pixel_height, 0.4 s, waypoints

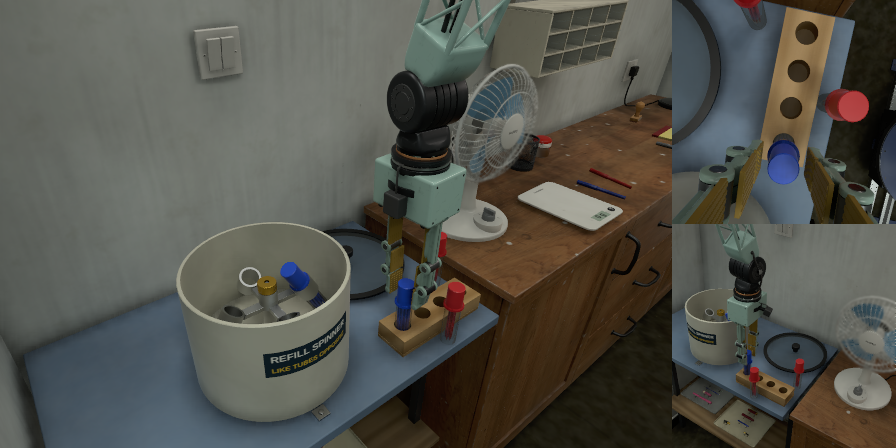R 128 526 642, 0 100 0, 66 0 -75, 49. Camera 658, 0 52 85, 100 0 0

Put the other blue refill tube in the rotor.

R406286132500500500451
